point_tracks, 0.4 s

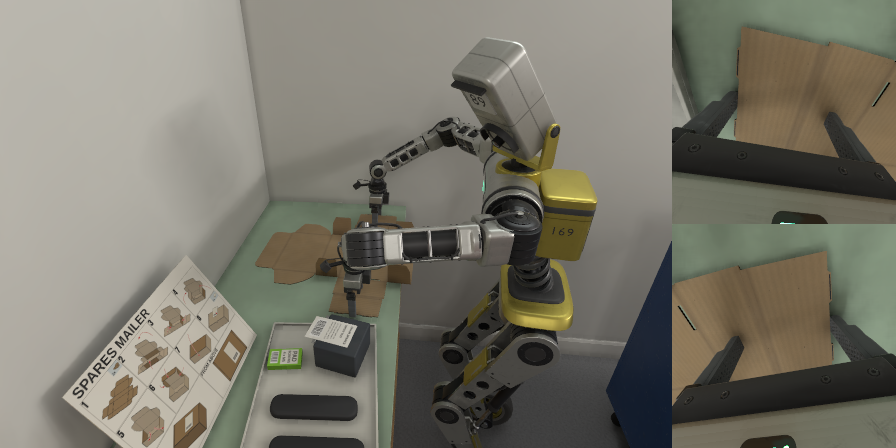R 161 -18 1646, 3 88 47, 21 -46 86, 110. L 61 224 1257, 6 82 57, 21 -57 80, 110. Base. Camera 1641, -5 -85 -52
0: (376.4, 190.4, 1.590)
1: (373.7, 226.2, 1.590)
2: (378.0, 211.2, 1.702)
10: (353.8, 267.1, 1.189)
11: (358.7, 282.7, 1.309)
12: (351.3, 313.4, 1.205)
base: (0.000, 0.000, 0.000)

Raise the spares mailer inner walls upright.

0: (376.1, 189.1, 1.584)
1: (373.3, 225.0, 1.579)
2: (377.7, 211.0, 1.693)
10: (354.1, 264.0, 1.189)
11: (359.5, 278.4, 1.311)
12: (352.0, 309.7, 1.210)
